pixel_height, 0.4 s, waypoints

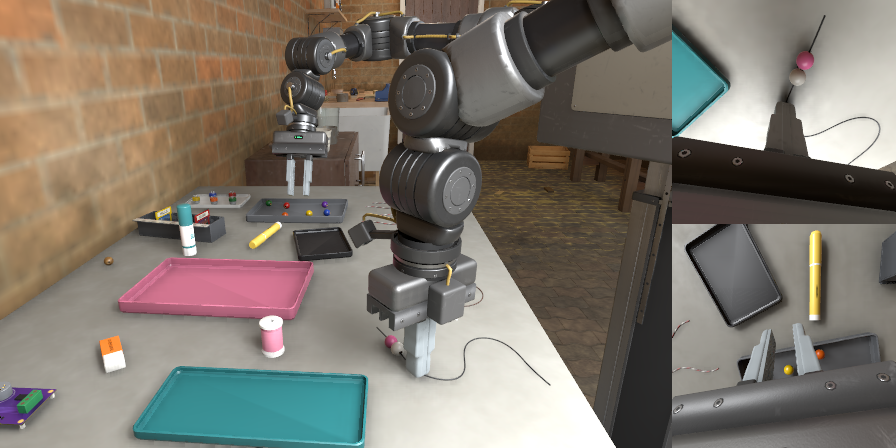R -85 247 943, -7 93 -37, -99 -3 11, 22. L 84 316 438, -1 100 4, 85 -1 53, 0. Base. Camera 331, -1 33 95, 100 2 0

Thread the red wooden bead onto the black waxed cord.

R287181075498515499500 L417362015 B500500500
